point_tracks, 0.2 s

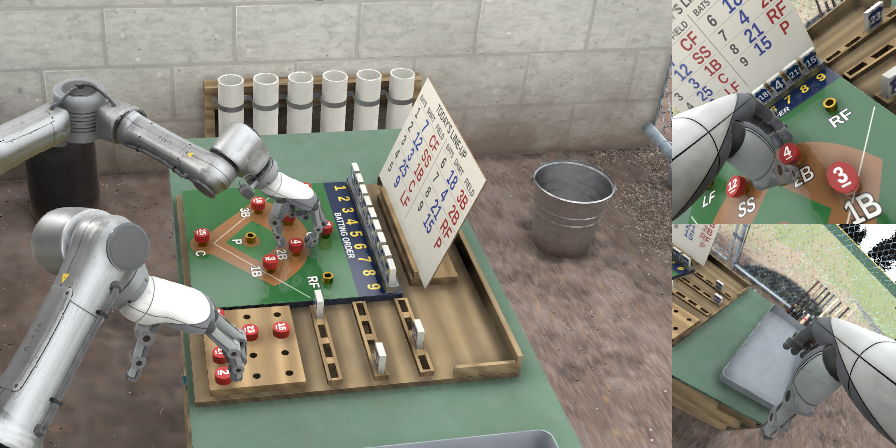R -188 172 1222, -5 82 57, 98 -6 18, 104, tips 9 -10 133, 25 112 135, 7 113 135, -11 113 131. L -78 32 1923, -4 83 55, -98 7 -18, 36, tips 14 -24 134, 26 -76 136, 7 -76 135, -11 -46 63. Base. Camera 2039, 5 -82 -57
0: (178.6, 286.3, 1.153)
1: (131.3, 366.8, 1.211)
2: (232.4, 358.1, 1.233)
3: (0.009, -0.010, 0.133)
4: (0.025, 0.112, 0.135)
5: (0.007, 0.113, 0.135)
6: (-0.011, 0.113, 0.131)
10: (296.3, 186.5, 1.857)
11: (280.9, 240.3, 1.918)
12: (309.2, 238.3, 1.928)
13: (0.014, -0.024, 0.134)
14: (0.026, -0.076, 0.136)
15: (0.007, -0.076, 0.135)
16: (-0.011, -0.046, 0.063)
base: (0.000, 0.000, 0.000)

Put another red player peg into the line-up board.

0: (178.4, 286.3, 1.153)
1: (131.1, 366.7, 1.211)
2: (232.3, 358.0, 1.233)
10: (296.4, 184.4, 1.855)
11: (281.1, 238.3, 1.916)
12: (309.3, 236.3, 1.926)
13: (0.014, -0.025, 0.134)
14: (0.026, -0.077, 0.136)
15: (0.007, -0.077, 0.135)
16: (-0.011, -0.045, 0.069)
